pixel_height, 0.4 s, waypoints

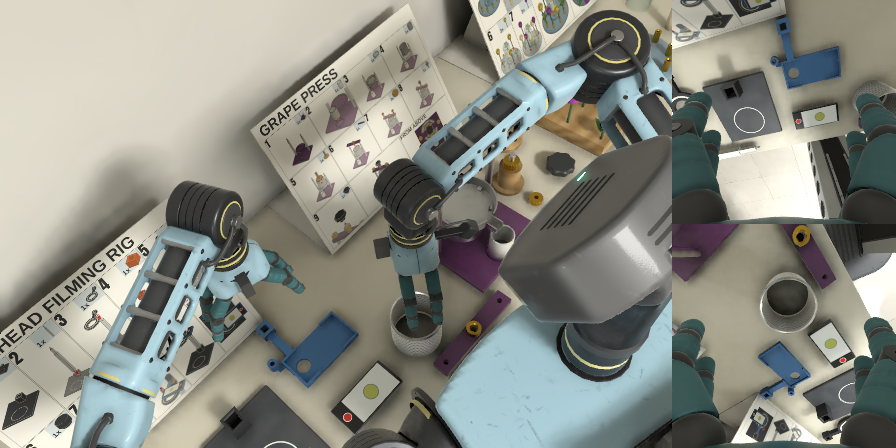R 14 822 448, 1 100 0, 15 0 -99, 112, tips 18 -71 128, 19 71 128, -19 72 128, -19 -71 128. L -221 761 395, 0 100 0, 86 0 52, 112, tips 19 66 131, 19 -66 131, -19 -66 131, -19 66 131. Base. Camera 1014, -11 82 56, 99 13 0

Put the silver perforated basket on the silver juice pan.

R413294148499501501499t500500500i500500500m500500500r500500500 L252300253500500500500 B500500500
